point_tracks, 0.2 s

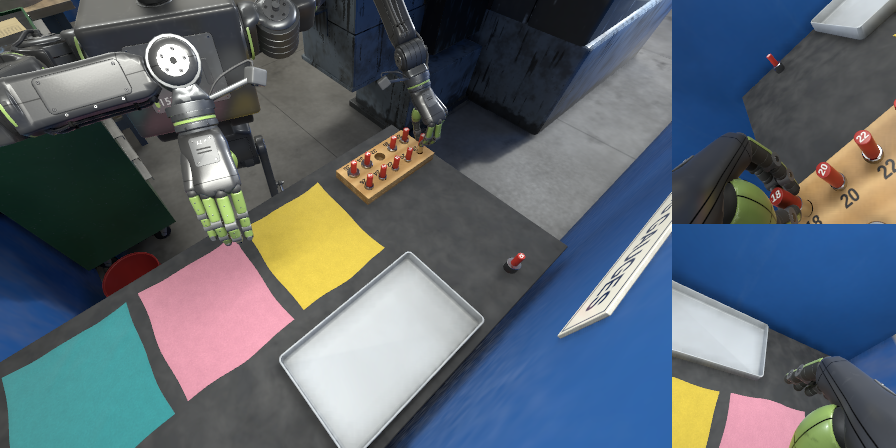R -166 -29 543, 1 56 83, 34 78 -53, 96, tips 15 -12 123, 21 106 124, 4 106 125, -13 107 122, -28 104 102. L 246 -242 918, 5 57 82, -57 -66 49, 8, tips 15 -34 124, 24 -55 125, 5 -58 125, -10 -43 56, -22 -42 51. Base. Camera 705, -1 -56 -83
0: (214.3, 153.9, 0.443)
1: (231.6, 181.8, 0.573)
2: (243.5, 233.3, 0.512)
3: (0.015, -0.012, 0.123)
4: (0.021, 0.106, 0.124)
5: (0.004, 0.106, 0.125)
6: (-0.013, 0.107, 0.122)
7: (-0.028, 0.104, 0.102)
10: (428.8, 102.0, 0.820)
11: (417.4, 136.2, 0.925)
12: (424.3, 141.3, 0.912)
13: (0.015, -0.034, 0.124)
14: (0.024, -0.055, 0.125)
15: (0.005, -0.058, 0.125)
16: (-0.010, -0.043, 0.056)
17: (-0.022, -0.042, 0.051)
base: (0.000, 0.000, 0.000)

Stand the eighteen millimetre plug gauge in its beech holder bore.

0: (214.2, 153.9, 0.443)
1: (231.5, 181.8, 0.573)
2: (243.4, 233.3, 0.512)
10: (428.8, 102.4, 0.821)
11: (418.5, 137.3, 0.924)
12: (423.4, 140.9, 0.915)
13: (0.015, -0.051, 0.118)
14: (0.022, -0.050, 0.123)
15: (0.005, -0.046, 0.120)
16: (-0.011, -0.044, 0.055)
17: (-0.021, -0.041, 0.051)
